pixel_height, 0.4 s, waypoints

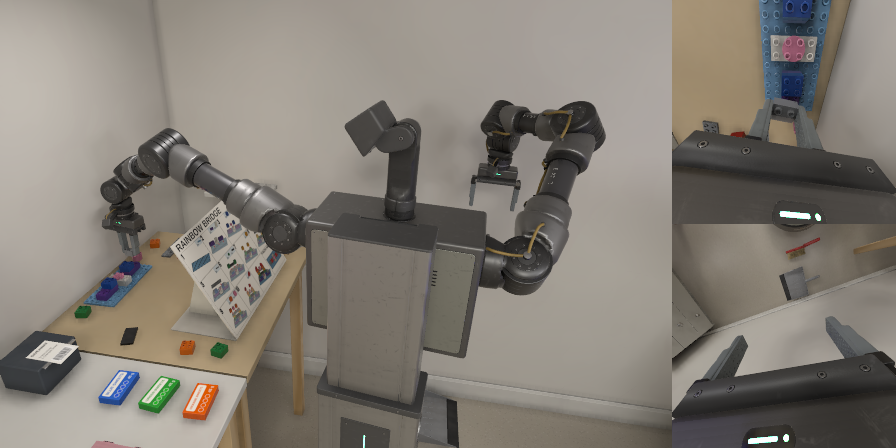R 488 585 1316, 0 100 0, -95 0 30, 110. L -638 746 1287, 0 100 0, -94 0 35, 31. Base. Camera 833, 1 45 89, 100 -1 0

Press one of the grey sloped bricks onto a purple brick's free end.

R491203248 L128250076500477501470
